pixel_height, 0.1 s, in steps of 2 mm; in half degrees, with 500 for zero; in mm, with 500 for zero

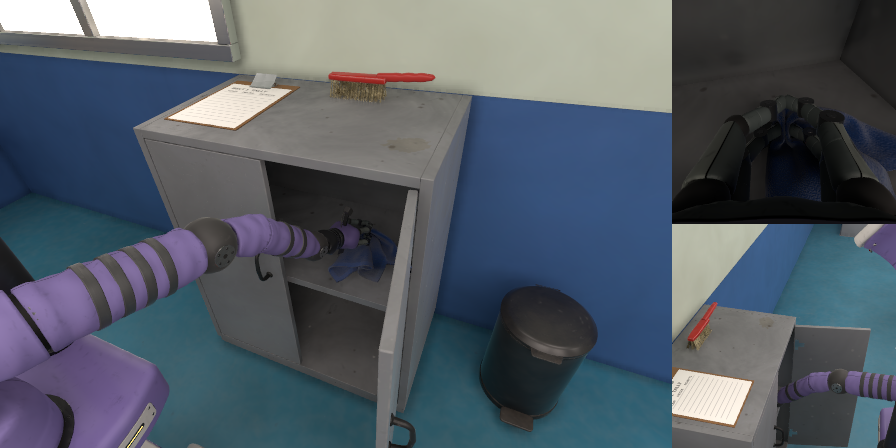R 48 720 890, 55 40 74, 80 1 -60, 0, tips 18 -3 147, 18 6 149, -18 11 146, -18 -9 146. Camera 1258, -3 62 79, 100 5 0

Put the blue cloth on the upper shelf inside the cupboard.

R363228269500500500500t500529481i500457468m500463477r500536477
